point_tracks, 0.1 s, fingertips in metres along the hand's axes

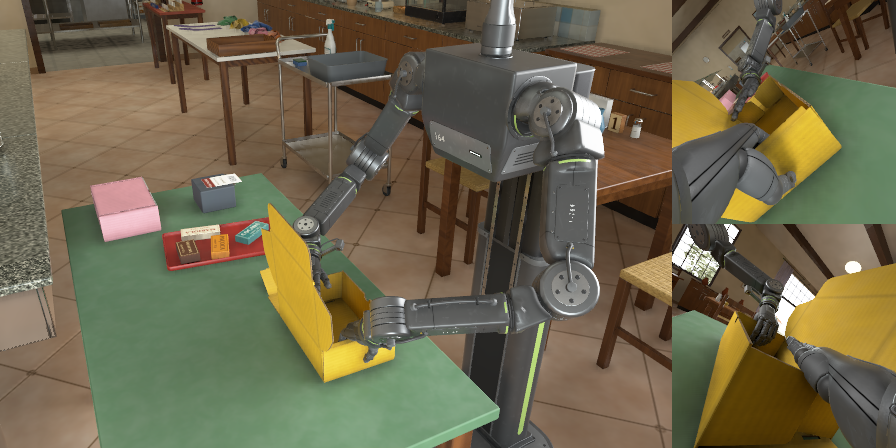R -37 185 1315, 20 97 -10, -11 -8 -99, 25, tips 46 88 62, 23 122 80, 4 129 85, -14 122 82, -34 103 71. L 57 267 1147, -3 86 51, 44 47 -77, 4, tips 14 -33 101, 18 -49 104, 4 -50 103, -10 -51 101, -23 -51 91. Base. Camera 796, 0 -89 -46
0: (309.0, 252.3, 1.327)
1: (320.5, 302.7, 1.338)
2: (317.7, 303.9, 1.293)
3 thumb: (0.046, 0.088, 0.062)
4 index: (0.023, 0.122, 0.080)
5 middle: (0.004, 0.129, 0.085)
6 ring: (-0.014, 0.122, 0.082)
7 little: (-0.034, 0.103, 0.071)
10: (366.5, 309.2, 1.086)
11: (366.1, 359.6, 1.138)
12: (360.5, 352.0, 1.156)
13 thumb: (0.014, -0.033, 0.101)
14 index: (0.018, -0.049, 0.104)
15 middle: (0.004, -0.050, 0.103)
16 ring: (-0.010, -0.051, 0.101)
17 little: (-0.023, -0.051, 0.091)
base: (0.000, 0.000, 0.000)

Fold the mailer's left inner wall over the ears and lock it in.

0: (308.9, 255.8, 1.332)
1: (321.4, 305.9, 1.342)
2: (318.3, 307.1, 1.296)
3 thumb: (0.048, 0.087, 0.062)
5 middle: (0.003, 0.129, 0.085)
7 little: (-0.035, 0.101, 0.074)
10: (365.4, 310.6, 1.091)
11: (365.0, 360.4, 1.144)
12: (360.3, 353.9, 1.160)
13 thumb: (0.017, -0.055, 0.091)
14 index: (0.017, -0.037, 0.099)
15 middle: (0.004, -0.048, 0.102)
17 little: (-0.022, -0.051, 0.092)
